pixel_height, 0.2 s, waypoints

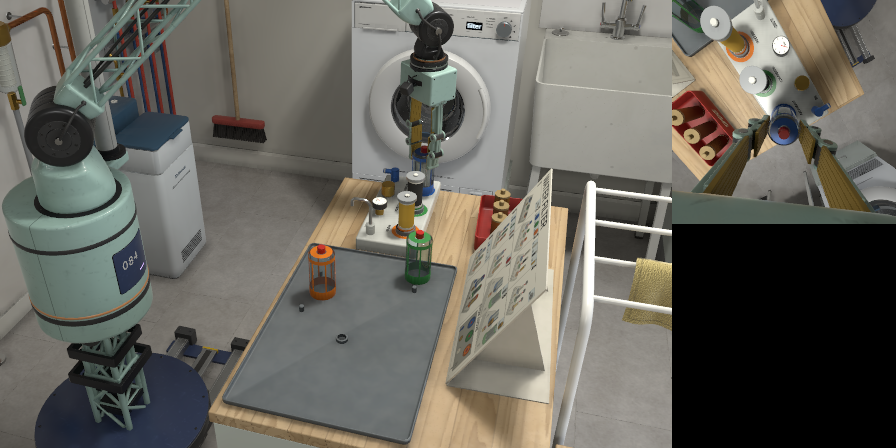R 210 889 1650, 0 100 1, -55 0 84, 57. Base. Camera 1035, -1 55 83, 100 2 0

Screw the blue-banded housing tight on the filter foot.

R423153147500499500492 B500500500
